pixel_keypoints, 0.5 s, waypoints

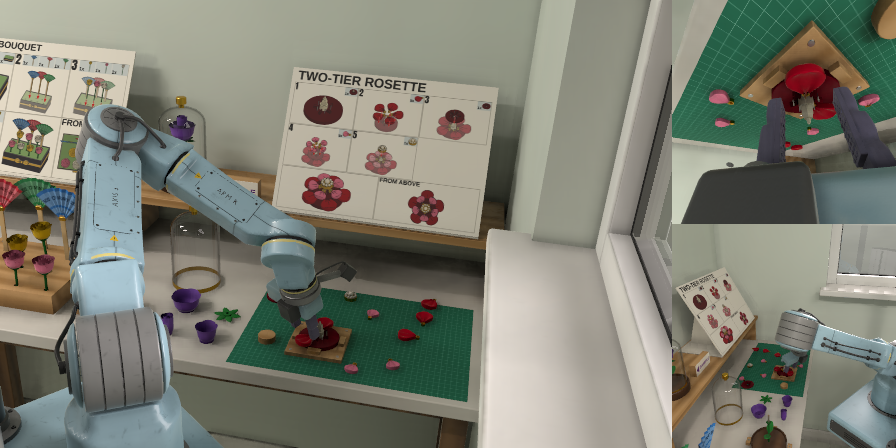R -43 188 1303, 17 79 58, -68 -33 65, 39. Camera 775, 5 -90 -42

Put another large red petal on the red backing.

R544550535568624546537607539
